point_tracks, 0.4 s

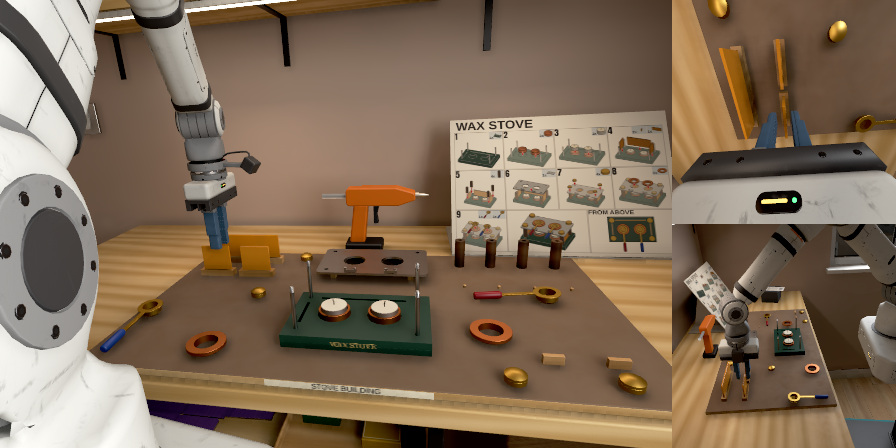R -223 31 767, 6 95 30, -18 31 -93, 20. Base. Camera 329, -6 -95 -30
0: (208.9, 177.2, 0.731)
1: (223.1, 235.5, 0.786)
2: (213.6, 242.7, 0.749)
base: (0.000, 0.000, 0.000)

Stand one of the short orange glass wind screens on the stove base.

0: (210.7, 189.0, 0.737)
1: (222.4, 247.8, 0.783)
2: (217.8, 251.6, 0.765)
